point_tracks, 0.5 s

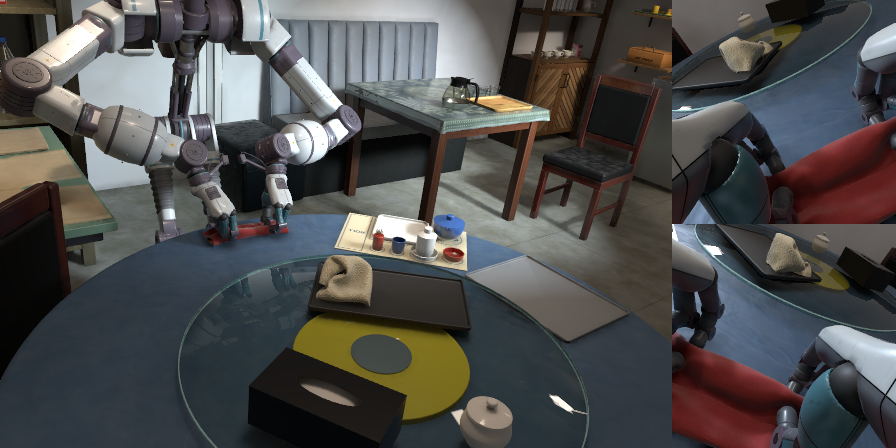R -314 40 1674, 6 86 51, 55 39 -73, 0, tips 24 45 131, 27 72 134, 8 56 80. L -196 20 1742, -23 92 31, -55 -38 74, 6, tips 24 -40 133, 27 -76 135, 9 -56 79. Base. Camera 794, 9 -90 -43
0: (219.4, 200.4, 1.614)
1: (224.7, 235.6, 1.682)
2: (227.6, 238.5, 1.667)
3: (0.024, 0.045, 0.131)
4: (0.027, 0.072, 0.134)
5: (0.008, 0.056, 0.080)
10: (277.4, 192.1, 1.705)
11: (267.6, 228.1, 1.752)
12: (271.6, 231.4, 1.733)
13: (0.024, -0.040, 0.133)
14: (0.027, -0.076, 0.135)
15: (0.009, -0.056, 0.079)
base: (0.000, 0.000, 0.000)

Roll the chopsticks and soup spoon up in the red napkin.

0: (219.4, 194.9, 1.606)
1: (224.6, 230.5, 1.674)
2: (227.6, 233.4, 1.659)
3: (0.024, 0.049, 0.132)
4: (0.027, 0.068, 0.133)
5: (0.009, 0.056, 0.080)
10: (277.6, 187.0, 1.698)
11: (267.9, 223.5, 1.743)
12: (271.4, 226.4, 1.726)
13: (0.024, -0.042, 0.132)
14: (0.027, -0.075, 0.135)
15: (0.009, -0.055, 0.083)
